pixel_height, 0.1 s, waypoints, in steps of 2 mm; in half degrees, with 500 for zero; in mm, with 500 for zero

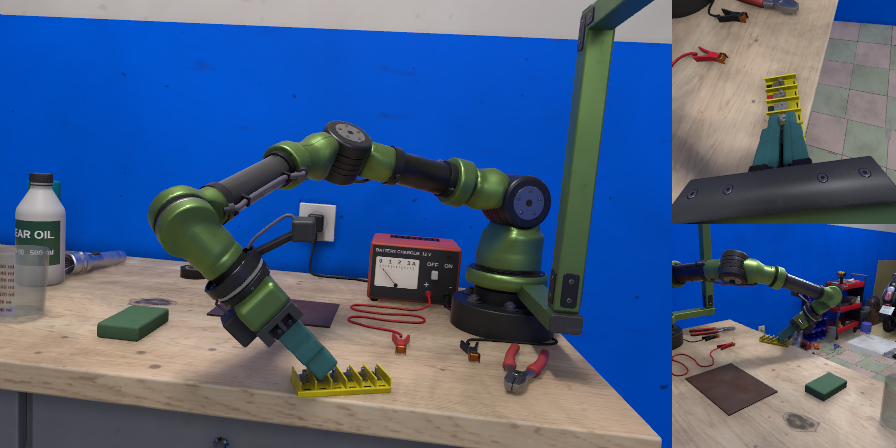R -3 224 591, 67 71 21, 30 0 -95, 8. Camera 1157, 1 11 99, 100 -7 0

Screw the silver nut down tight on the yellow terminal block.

R319362465500508500499
